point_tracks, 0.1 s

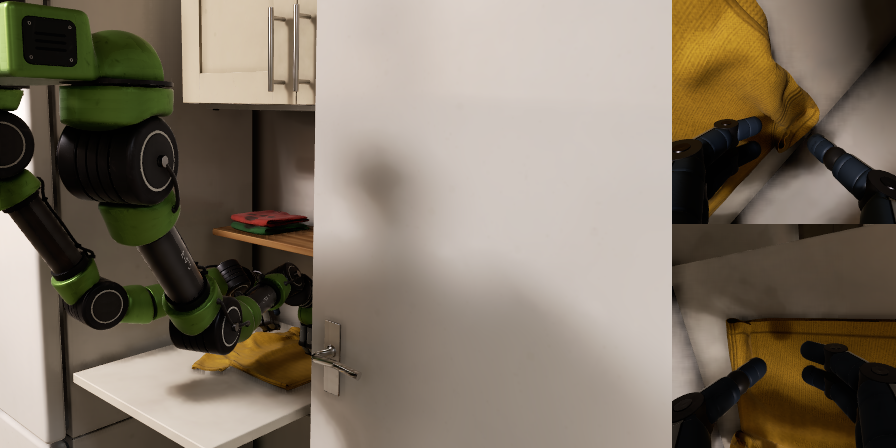R -29 300 1608, 20 89 40, -63 43 -64, 29, tips 0 -24 145, 12 22 147, -12 22 146. L -167 256 1785, 36 75 56, 10 -63 77, 38, tips 0 28 145, 12 -27 147, -12 -27 146. Camera 1492, 2 -99 -17
0: (312.2, 304.5, 1.560)
1: (329.4, 340.6, 1.624)
2: (316.4, 351.6, 1.593)
3: (0.000, -0.024, 0.145)
4: (0.012, 0.022, 0.147)
5: (-0.012, 0.022, 0.146)
10: (254.3, 286.9, 1.718)
11: (275.2, 309.7, 1.808)
12: (271.5, 325.6, 1.763)
13: (0.000, 0.028, 0.145)
14: (0.012, -0.027, 0.147)
15: (-0.012, -0.027, 0.146)

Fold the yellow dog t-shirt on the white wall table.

0: (306.7, 302.8, 1.545)
1: (322.7, 341.1, 1.605)
2: (308.6, 351.7, 1.571)
3: (0.000, -0.025, 0.145)
4: (0.012, 0.024, 0.146)
5: (-0.012, 0.023, 0.146)
10: (242.3, 285.1, 1.688)
11: (262.6, 311.2, 1.773)
12: (258.0, 326.3, 1.727)
13: (0.000, 0.029, 0.146)
14: (0.012, -0.028, 0.147)
